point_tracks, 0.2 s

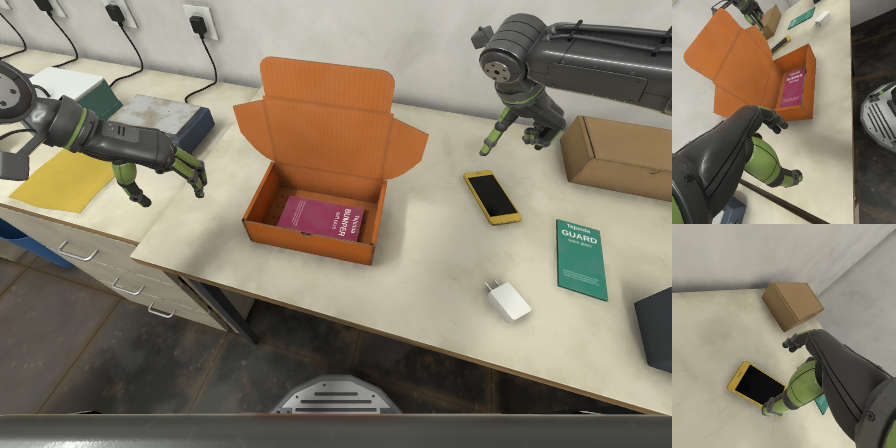R 343 -153 584, 2 58 81, 98 -18 10, 95, tips 15 -8 124, 24 102 125, 7 102 125, -10 40 66, -21 39 59. L -275 -50 502, 0 57 82, -95 27 -18, 70, tips 15 -4 124, 24 -89 125, 6 -89 125, -10 -40 66, -21 -39 59. Base. Head 0 55. Camera 516, 0 -57 -82
0: (544.7, 85.9, 0.487)
1: (483.7, 149.2, 0.578)
2: (537.8, 140.3, 0.590)
3: (0.015, -0.008, 0.124)
4: (0.024, 0.102, 0.125)
5: (0.007, 0.102, 0.125)
6: (-0.010, 0.040, 0.066)
7: (-0.021, 0.039, 0.059)
10: (130.6, 134.8, 0.404)
11: (142.2, 199.9, 0.494)
12: (198.5, 186.4, 0.511)
13: (0.015, -0.004, 0.124)
14: (0.024, -0.089, 0.125)
15: (0.006, -0.089, 0.125)
16: (-0.010, -0.040, 0.066)
17: (-0.021, -0.039, 0.059)
base: (0.000, 0.000, 0.000)
head: (0.001, 0.960)

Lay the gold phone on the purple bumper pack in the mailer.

0: (544.5, 85.9, 0.488)
1: (483.5, 149.1, 0.579)
2: (537.6, 140.2, 0.591)
5: (0.007, 0.103, 0.125)
6: (-0.010, 0.040, 0.065)
10: (131.0, 134.6, 0.405)
11: (142.7, 199.7, 0.495)
12: (198.6, 186.3, 0.511)
base: (-0.001, 0.000, 0.000)
head: (-0.001, 0.958)
